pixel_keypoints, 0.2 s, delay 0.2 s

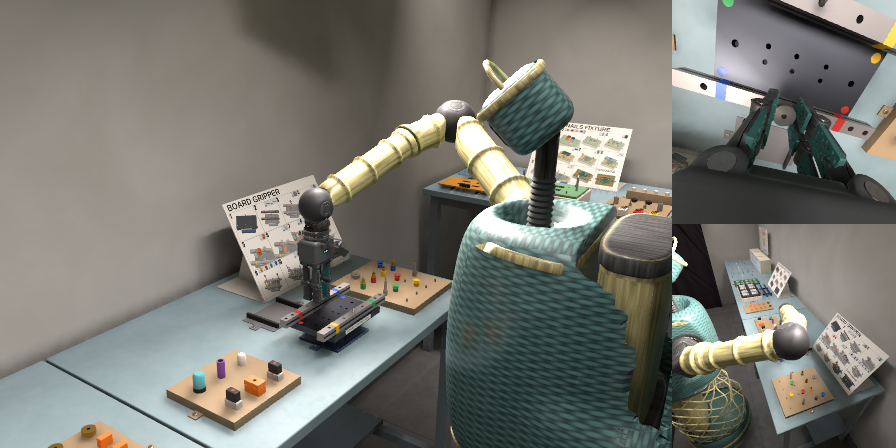R -49 174 1658, 0 95 32, -57 26 -78, 23. Base. Camera 783, 0 -95 -32

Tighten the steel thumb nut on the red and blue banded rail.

R480534500487600491473600509 B500500500
